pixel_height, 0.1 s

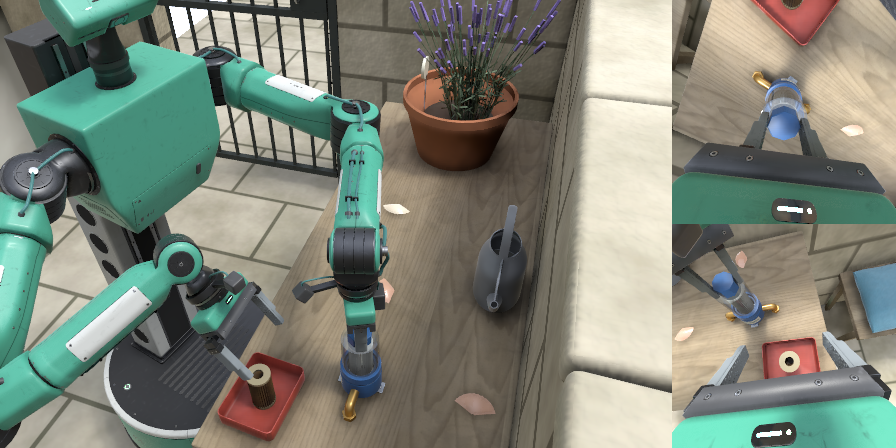R -169 785 582, 54 81 -22, -36 -1 -93, 110. L 1 815 622, 1 100 1, -8 -1 100, 44. Camera 974, -3 66 75, 100 5 0

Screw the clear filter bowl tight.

R260344188 L359333159500514500490
